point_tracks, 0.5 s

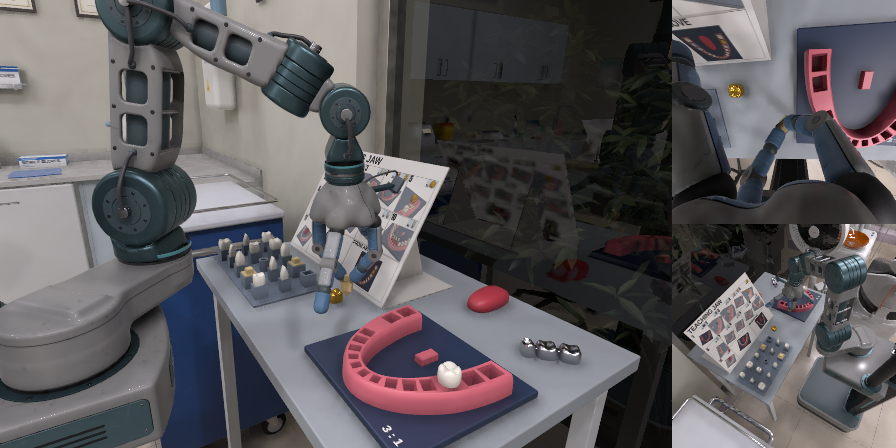R 19 79 667, 3 91 41, -31 40 -87, 160, tips 0 -126 136, 13 0 158, 0 126 136, -11 0 157. Base. Camera 383, 0 -96 -30
0: (344.5, 203.0, 0.618)
1: (360.0, 246.0, 0.745)
2: (328.9, 300.7, 0.589)
3: (0.000, -0.126, 0.136)
4: (0.013, 0.000, 0.158)
5: (0.000, 0.126, 0.136)
6: (-0.011, 0.000, 0.157)
base: (0.000, 0.000, 0.000)

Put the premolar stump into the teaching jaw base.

0: (363.7, 215.2, 0.557)
1: (395.6, 263.9, 0.669)
2: (331.8, 320.7, 0.537)
3: (0.000, -0.127, 0.136)
4: (0.001, 0.000, 0.152)
5: (0.000, 0.126, 0.135)
6: (0.004, 0.000, 0.149)
